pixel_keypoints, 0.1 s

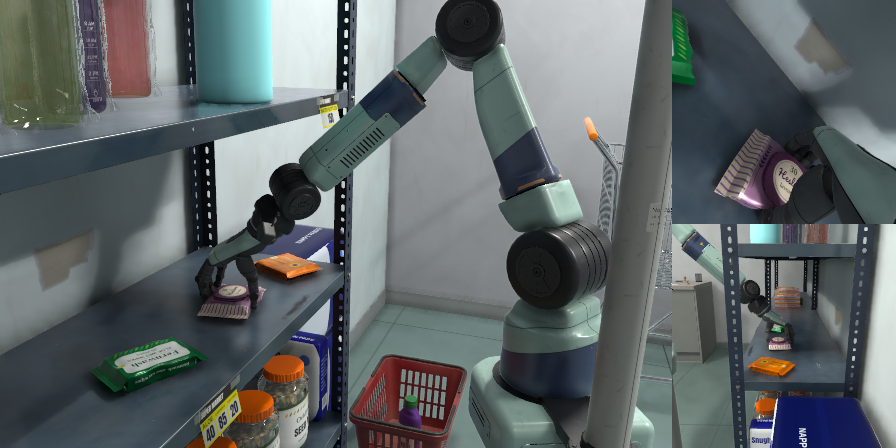R -190 136 1142, -3 94 35, -99 -7 9, 64, tips 16 6 125, 21 84 125, 4 86 125, -12 86 122, -26 82 111. Camera 1284, 2 -96 -27

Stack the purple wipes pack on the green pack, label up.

R392510498412605499376600497t500510500i500493500m500496499r500495500l499500498
